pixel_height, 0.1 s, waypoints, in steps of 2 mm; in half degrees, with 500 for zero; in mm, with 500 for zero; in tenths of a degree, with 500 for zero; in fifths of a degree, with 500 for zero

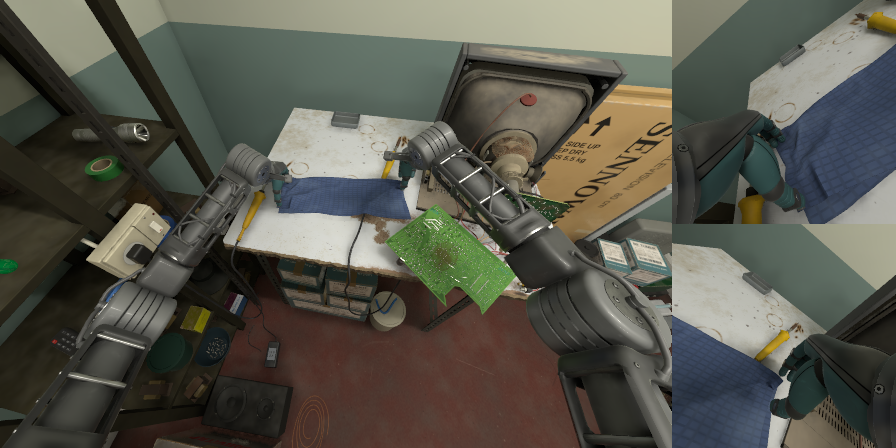R 196 503 510, 0 100 -1, 17 1 99, 37, tips 15 21 124, 21 72 125, 4 73 125, -12 73 122. L -167 553 512, 0 100 1, -8 1 -100, 80, tips 15 1 124, 21 -94 125, 4 -94 125, -13 -95 122. Base. Head 8 55. Camera 1320, 0 82 57, 100 0 0

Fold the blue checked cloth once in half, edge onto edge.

R402179408500500500501t500500500i500500500m500500500r500500500 L281188388500500500499t500500500i500500500m500500500r500500500 B500500500 E500500
